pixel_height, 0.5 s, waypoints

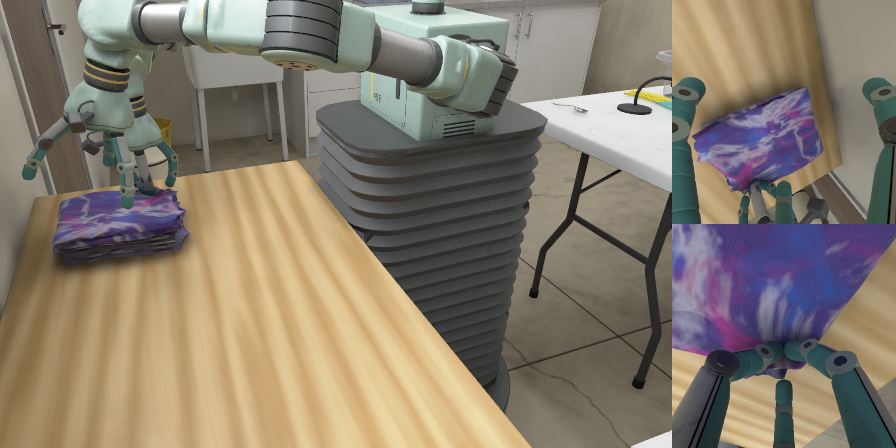R -369 446 952, 7 100 0, -30 2 95, 24, tips 0 -10 146, 9 4 147, -35 20 147. L -385 335 756, -34 94 -7, -80 -32 -51, 142, tips 0 82 146, 71 -41 147, -71 -41 146. Base. Camera 509, 0 49 87, 100 0 0

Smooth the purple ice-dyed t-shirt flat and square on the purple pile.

R150187061491501508501t500500501i500501500m500500500 L089176174t500500500i500500500m500500500 B500500500
